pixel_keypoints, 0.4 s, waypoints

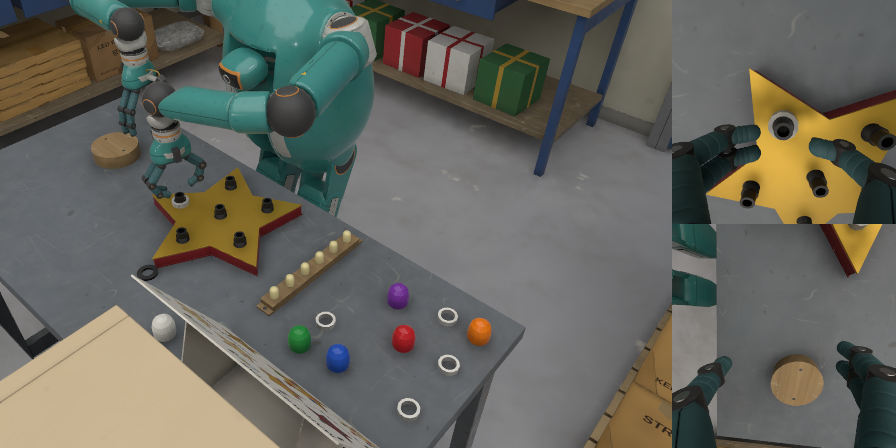R -463 -265 1512, -1 75 66, -48 57 -66, 115, tips 0 -67 145, 12 65 147, -12 66 147. L -361 -78 1411, 0 75 66, 82 -37 43, 46, tips 0 33 130, 12 -30 131, -12 -30 131. Base. Camera 948, 1 -75 -66

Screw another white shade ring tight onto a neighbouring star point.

R303272500332319502292359498t500500500i500500500m500500499 L354386450372440461352467445t500500499i500498500m500498500 B500500500
